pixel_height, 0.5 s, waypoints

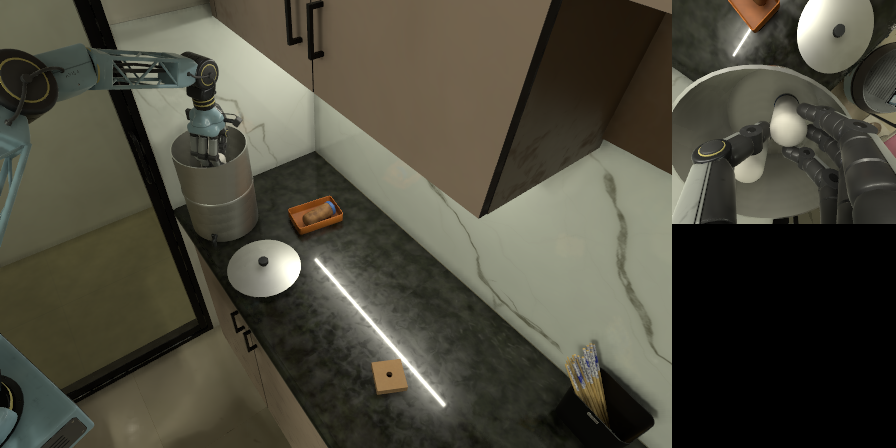R -356 841 1103, 0 100 0, -28 0 -96, 42, tips 0 -28 176, 30 25 178, 0 37 178, -30 8 173. Camera 1141, 1 72 70, 100 -1 0

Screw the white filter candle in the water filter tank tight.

R215155304500500500501t500499500i500501500m500501500r500500500
